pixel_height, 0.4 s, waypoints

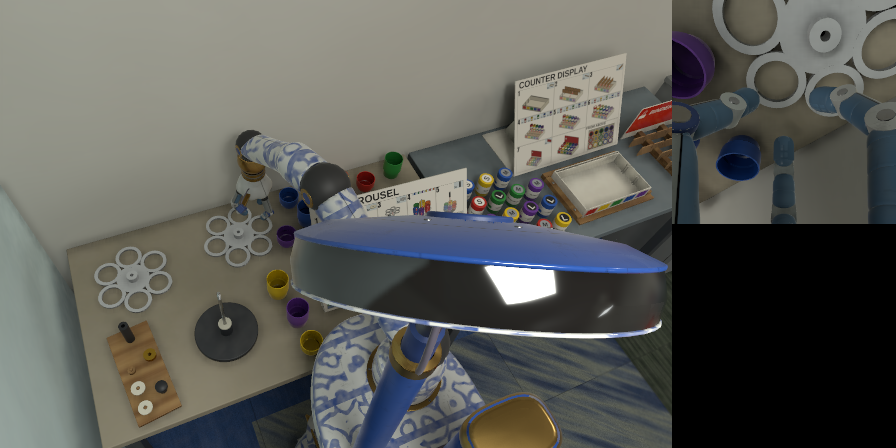R -132 1218 896, 0 100 0, -70 0 71, 44, tips 0 -30 147, 26 15 147, -26 15 147. Base. Camera 1298, 6 82 57, 100 -7 0

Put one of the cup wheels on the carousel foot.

R252207091500497500501t500500500i500500500m500500500 B500500500
